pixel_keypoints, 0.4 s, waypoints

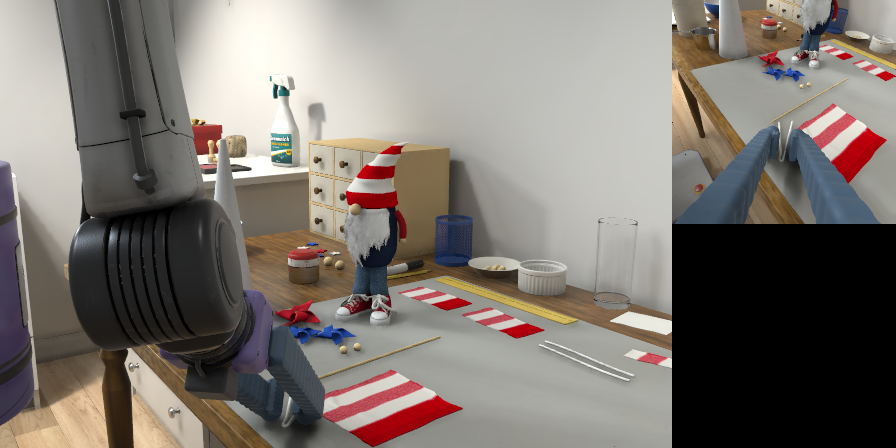R -56 203 796, 13 42 90, 99 3 -15, 16. Camera 391, -1 -98 -20

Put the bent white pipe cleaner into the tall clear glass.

R428728501436762500466765500
